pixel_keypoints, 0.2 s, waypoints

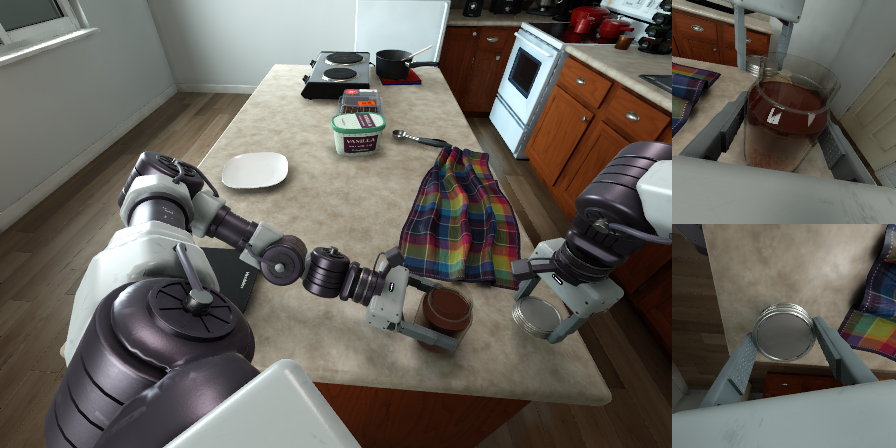R 350 161 537, -1 74 67, -26 -65 71, 72. L 195 160 524, 94 33 -10, -30 65 -70, 82. Camera 1454, 0 -73 -68

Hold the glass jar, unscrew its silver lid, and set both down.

R722590545707682547675621532 L547593478615668482617597473
